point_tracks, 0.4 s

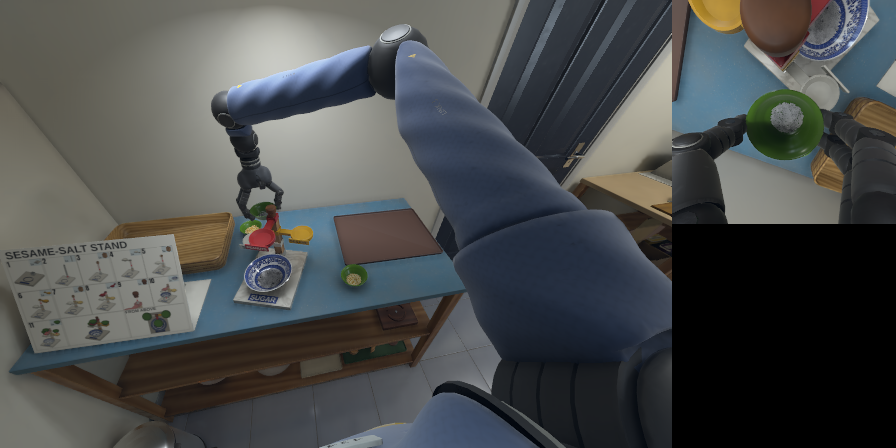R -273 -55 843, 1 76 65, -86 34 -38, 80, tips 0 -55 177, 15 48 178, -15 48 178. Base. Head -22 40. Camera 703, 0 -76 -65
0: (254.8, 180.3, 0.765)
1: (275.3, 204.4, 0.863)
2: (249.2, 212.8, 0.824)
3: (0.000, -0.055, 0.177)
4: (0.015, 0.048, 0.178)
5: (-0.015, 0.048, 0.178)
base: (0.000, 0.000, 0.000)
head: (-0.377, 0.695)

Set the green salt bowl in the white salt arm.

0: (240.3, 196.4, 0.742)
1: (261.0, 219.9, 0.837)
2: (237.5, 227.7, 0.804)
3: (0.000, -0.046, 0.176)
4: (0.015, 0.039, 0.177)
5: (-0.015, 0.039, 0.177)
